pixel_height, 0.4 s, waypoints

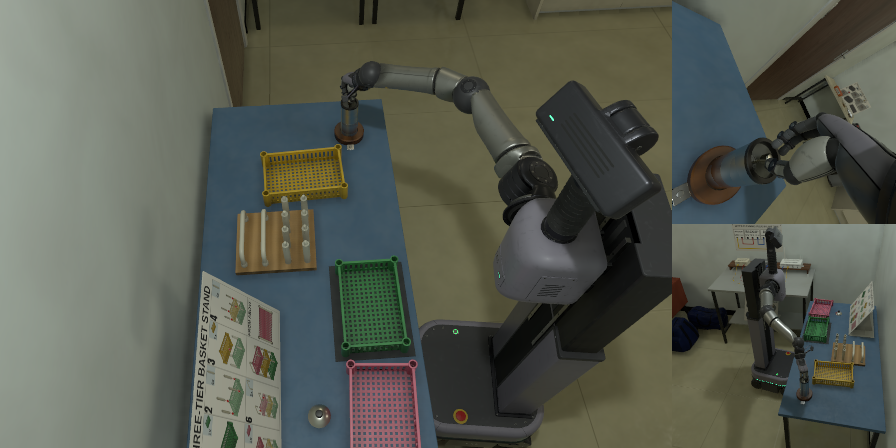R 36 1166 1208, 1 100 6, -48 -5 88, 13, tips 13 27 104, 20 52 105, 5 53 105, -8 34 53. Base. Camera 1336, 0 84 54, 100 1 0

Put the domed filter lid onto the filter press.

R349089201500500500501t499499500i500500500m500500500r500500502 B500500500
